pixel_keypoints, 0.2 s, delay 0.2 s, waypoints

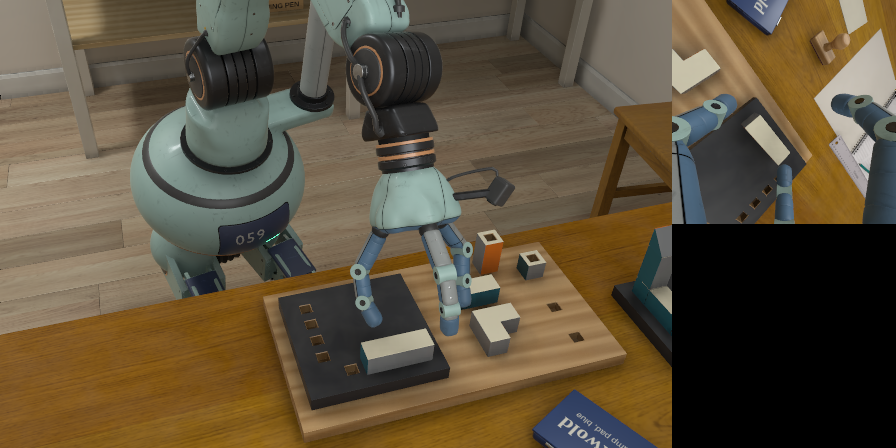R 96 90 747, 15 98 11, -73 19 -66, 100, tips 0 -58 147, 50 29 146, -50 30 147. Base. Camera 658, 1 -78 -63

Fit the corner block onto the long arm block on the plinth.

R650432556688577540639607567t500512500i488494500m511493500 B500500500
